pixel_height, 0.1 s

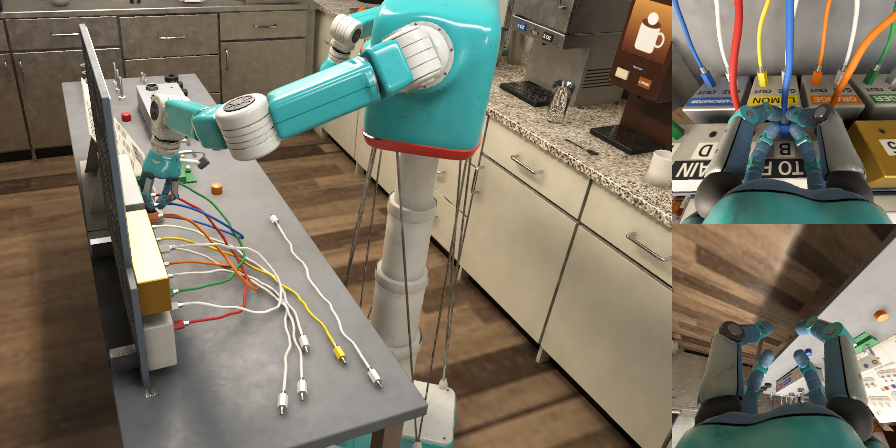R 16 637 1752, -19 97 14, -97 -17 -15, 38, tips 0 -25 123, 26 0 123, 0 26 123, -26 0 123. L -353 697 1181, -20 97 -10, 91 15 -39, 13, tips 0 11 121, 10 0 121, 0 -15 123, -16 0 123. Base. Camera 881, 3 52 85, 100 -6 0

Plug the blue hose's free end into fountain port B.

R326096244500500500499t500500500i500500500m500500500r500500500 L154202186499499501487t500486490i480500484m500526481r526500481 B500500500
